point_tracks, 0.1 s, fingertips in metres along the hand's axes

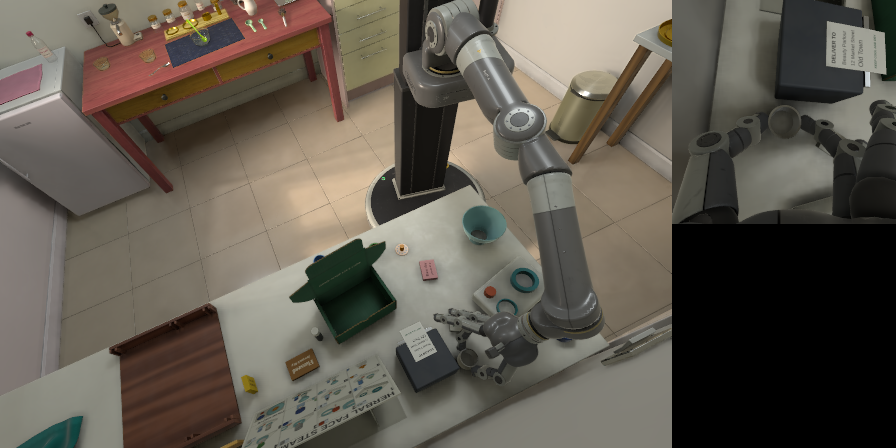R 328 323 822, -39 59 70, -41 -80 44, 37, tips 0 -31 175, 30 112 166, 0 29 177, -30 111 168. Base. Camera 951, -15 -52 -84
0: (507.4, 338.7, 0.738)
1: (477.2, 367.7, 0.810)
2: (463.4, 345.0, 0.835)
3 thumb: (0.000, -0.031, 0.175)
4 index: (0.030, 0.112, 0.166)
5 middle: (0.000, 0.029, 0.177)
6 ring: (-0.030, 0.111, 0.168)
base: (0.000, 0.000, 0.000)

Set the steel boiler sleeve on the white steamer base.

0: (511.1, 334.5, 0.724)
1: (478.5, 361.8, 0.798)
2: (467.8, 344.8, 0.817)
3 thumb: (0.000, -0.018, 0.172)
4 index: (0.030, 0.104, 0.171)
5 middle: (0.000, 0.010, 0.172)
6 ring: (-0.030, 0.108, 0.170)
